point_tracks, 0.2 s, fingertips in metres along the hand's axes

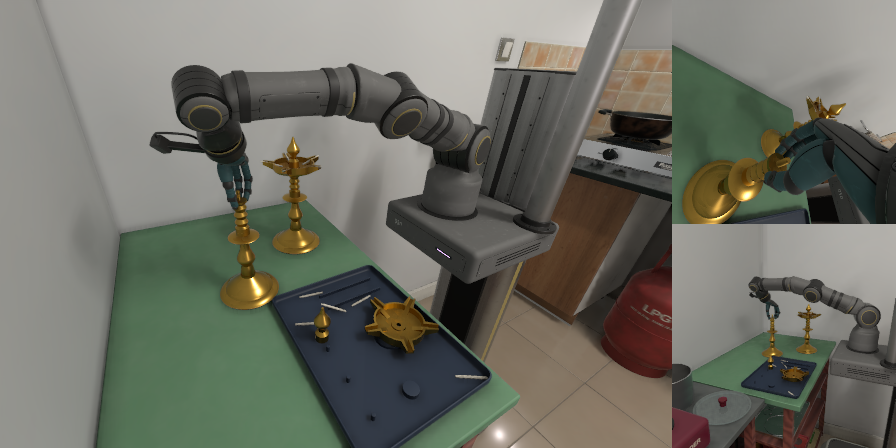R -186 -48 580, -3 88 48, 8 -48 87, 24, tips 13 21 105, 18 57 105, 4 57 105. Base. Camera 467, 4 -88 -48
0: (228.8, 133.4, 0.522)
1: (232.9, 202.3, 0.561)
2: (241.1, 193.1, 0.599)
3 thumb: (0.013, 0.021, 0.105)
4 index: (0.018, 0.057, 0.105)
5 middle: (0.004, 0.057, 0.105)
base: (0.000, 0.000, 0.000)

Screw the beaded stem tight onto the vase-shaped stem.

0: (229.7, 133.2, 0.522)
1: (235.8, 202.5, 0.559)
2: (238.9, 192.7, 0.599)
3 thumb: (0.013, 0.019, 0.105)
4 index: (0.018, 0.058, 0.105)
5 middle: (0.004, 0.059, 0.105)
